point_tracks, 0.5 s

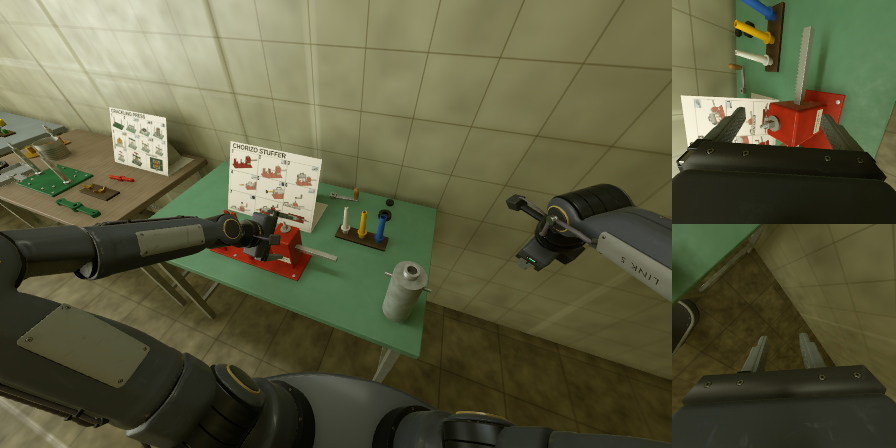R 451 74 539, 34 42 84, 73 -68 4, 44. L -158 38 700, 41 10 91, -25 97 0, 110. Base. Head 8 46. Camera 733, 0 -69 -72
0: (554.3, 235.8, 0.438)
1: (521.0, 264.7, 0.538)
2: (540.5, 245.7, 0.541)
10: (253.3, 233.4, 0.591)
11: (277.0, 256.8, 0.700)
12: (287.6, 214.8, 0.699)
base: (0.000, 0.000, 0.000)
head: (0.147, 0.802)

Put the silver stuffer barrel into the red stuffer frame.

0: (554.3, 235.7, 0.438)
1: (521.0, 264.7, 0.538)
2: (540.5, 245.6, 0.540)
10: (299.4, 224.4, 0.546)
11: (313.9, 261.4, 0.634)
12: (329.2, 217.6, 0.663)
base: (0.000, 0.000, -0.001)
